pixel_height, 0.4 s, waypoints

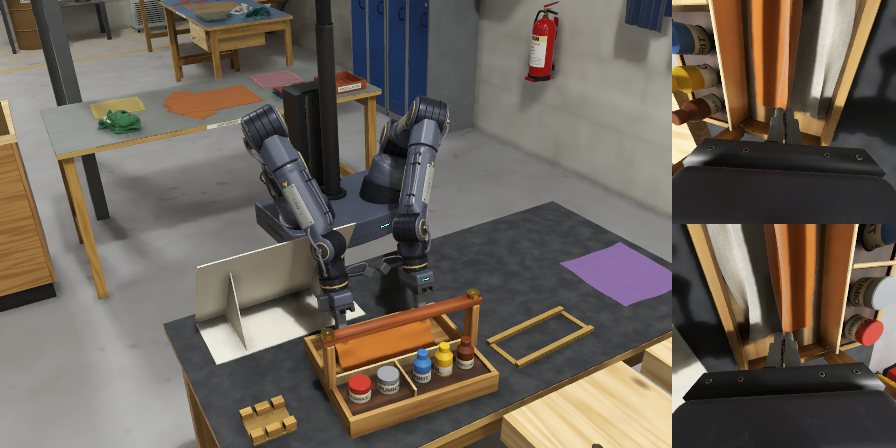R -25 977 1232, 12 95 -29, 34 -31 -89, 3. L 170 978 1307, 11 95 -30, -34 32 89, 2. Base. Camera 1060, -2 48 88, 100 4 0

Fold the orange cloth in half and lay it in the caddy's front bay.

R341340064501500501501 L419318064502500500498 B500500500
